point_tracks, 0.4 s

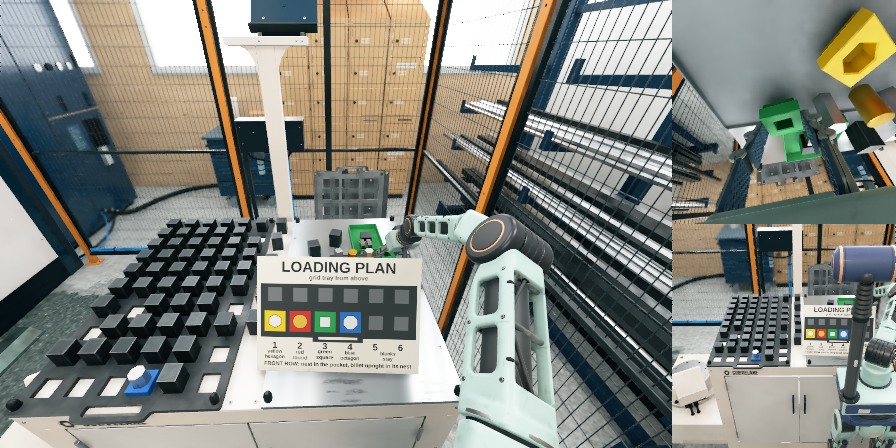R 200 112 1035, -14 38 91, -97 12 -20, 54. Base. Camera 708, 0 -84 -54
0: (397.8, 242.2, 0.925)
1: (395.8, 250.8, 1.042)
2: (377.8, 253.5, 1.027)
base: (0.000, 0.000, 0.000)

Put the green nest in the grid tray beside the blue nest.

0: (396.9, 227.0, 0.866)
1: (393.8, 238.3, 0.982)
2: (377.2, 240.5, 0.970)
